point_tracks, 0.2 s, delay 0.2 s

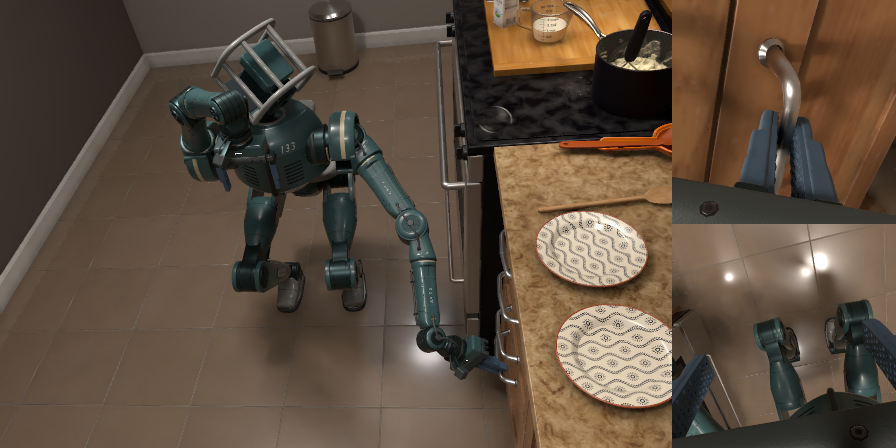R -193 -93 1417, 15 72 68, -98 4 17, 110. L 430 378 1601, 90 40 18, -41 64 64, 11. Camera 1830, -15 -72 -68
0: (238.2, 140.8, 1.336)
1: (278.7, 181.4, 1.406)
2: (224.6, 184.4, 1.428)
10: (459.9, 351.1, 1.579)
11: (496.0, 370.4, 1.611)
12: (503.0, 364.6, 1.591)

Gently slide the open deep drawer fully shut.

0: (238.3, 140.9, 1.335)
1: (278.7, 181.4, 1.406)
2: (224.7, 184.5, 1.428)
10: (462.1, 350.7, 1.578)
11: (495.1, 372.4, 1.620)
12: (508.6, 361.5, 1.580)
